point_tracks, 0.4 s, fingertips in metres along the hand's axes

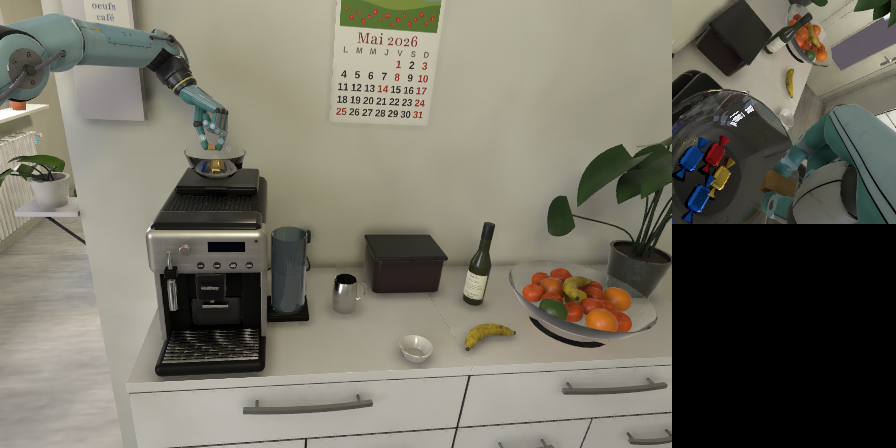R -305 -196 1048, -3 98 20, 99 0 15, 4, tips 15 33 124, 15 61 126, 6 44 65, -10 41 58, -21 40 52. Camera 707, 6 -92 -39
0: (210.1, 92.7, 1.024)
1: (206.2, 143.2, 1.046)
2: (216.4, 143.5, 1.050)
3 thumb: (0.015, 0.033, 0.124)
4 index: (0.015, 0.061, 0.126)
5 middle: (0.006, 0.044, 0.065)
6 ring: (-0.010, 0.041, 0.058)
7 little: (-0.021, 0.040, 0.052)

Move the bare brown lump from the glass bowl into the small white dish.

0: (210.0, 86.6, 1.019)
1: (206.8, 137.6, 1.041)
2: (215.3, 137.9, 1.044)
3 thumb: (0.015, 0.041, 0.122)
4 index: (0.016, 0.053, 0.124)
6 ring: (-0.011, 0.042, 0.057)
7 little: (-0.021, 0.041, 0.052)
